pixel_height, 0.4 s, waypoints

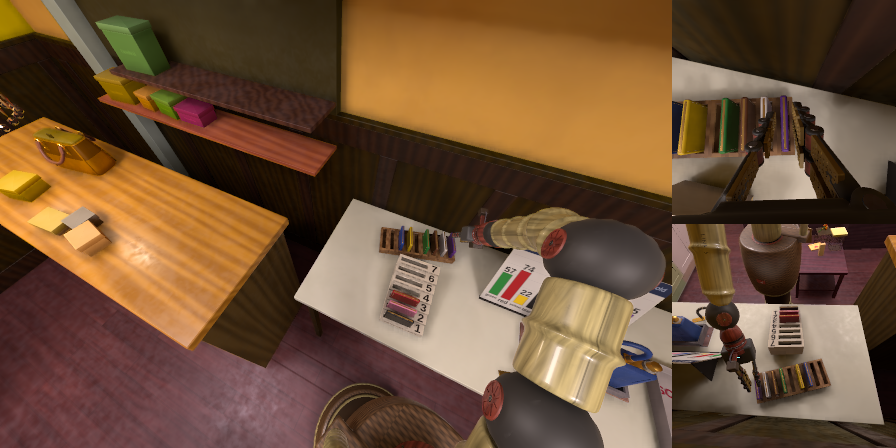R 505 834 541, 8 85 52, 98 1 -17, 23. Camera 971, 0 81 59, 100 0 0

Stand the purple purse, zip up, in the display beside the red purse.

R455240102500501499500
